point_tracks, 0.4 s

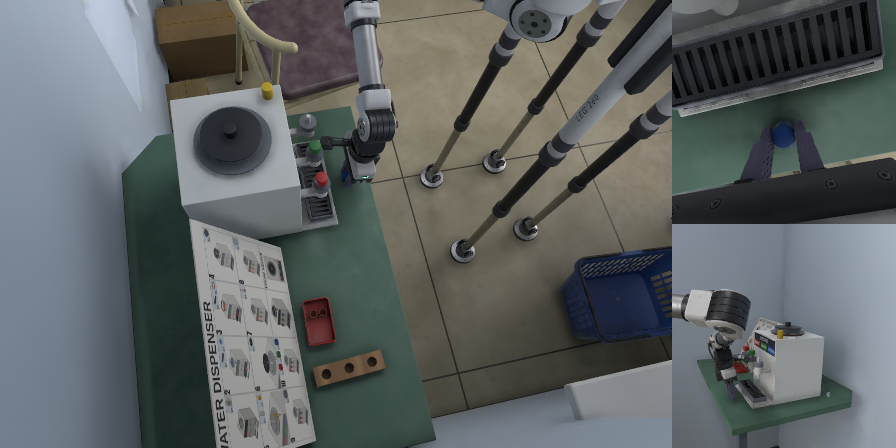R 27 -116 1221, -25 37 90, -20 -92 33, 25. Base. Camera 1121, 5 -35 -94
0: (360.8, 150.5, 1.113)
1: (348.2, 183.5, 1.213)
2: (344.4, 166.9, 1.228)
base: (0.000, 0.000, 0.000)

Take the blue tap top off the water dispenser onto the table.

0: (360.5, 152.0, 1.120)
1: (348.4, 186.8, 1.218)
2: (343.7, 166.3, 1.236)
